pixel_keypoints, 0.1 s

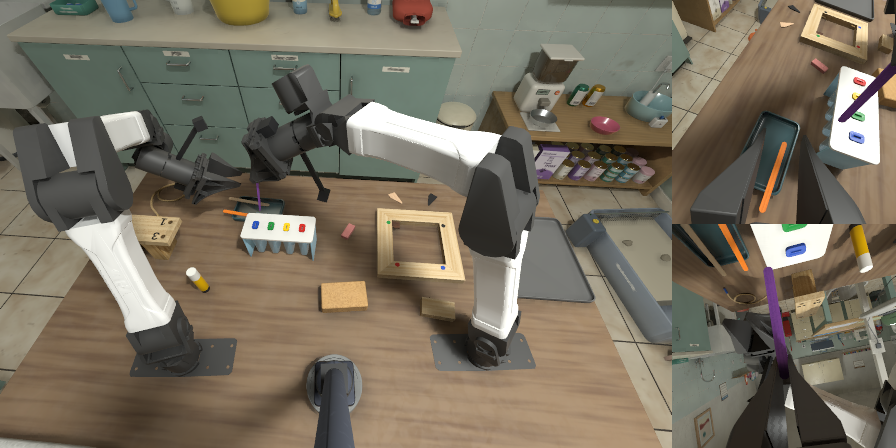R -164 -94 604, -87 24 42, -8 79 -61, 9. L -236 -110 701, 79 30 53, 10 79 -60, 36. Camera 637, 0 -60 -80

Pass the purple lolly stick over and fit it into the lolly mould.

R454405424407434430404444439 L344382490395429506397405502
